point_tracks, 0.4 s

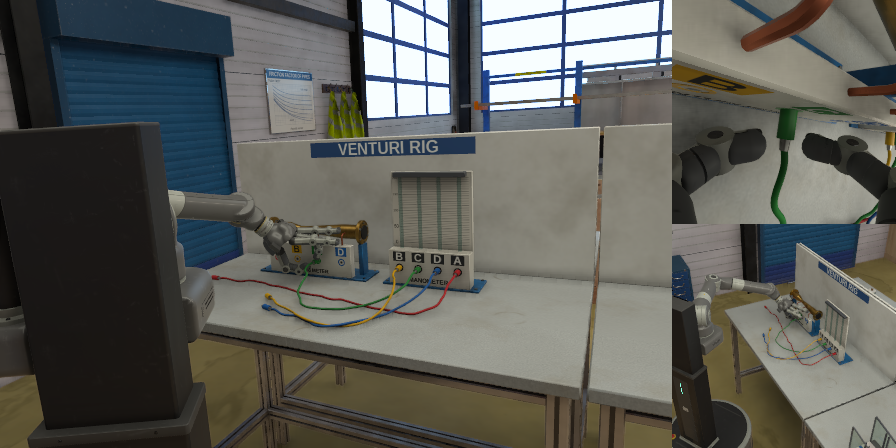R -70 120 1570, 76 59 27, 64 -64 -42, 27, tips 0 -26 158, 30 123 158, 0 24 160, -30 120 161. Base. Camera 479, -6 -98 -20
0: (281.4, 239.4, 1.537)
1: (307.5, 266.5, 1.580)
2: (317.0, 257.1, 1.560)
3: (0.000, -0.026, 0.158)
4: (0.030, 0.123, 0.158)
5: (0.000, 0.024, 0.160)
6: (-0.030, 0.120, 0.161)
base: (0.000, 0.000, 0.000)

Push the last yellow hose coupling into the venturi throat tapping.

0: (277.9, 236.8, 1.533)
1: (304.1, 264.0, 1.575)
2: (313.6, 254.7, 1.556)
3: (0.000, -0.027, 0.158)
4: (0.030, 0.125, 0.157)
5: (0.000, 0.023, 0.160)
6: (-0.030, 0.125, 0.157)
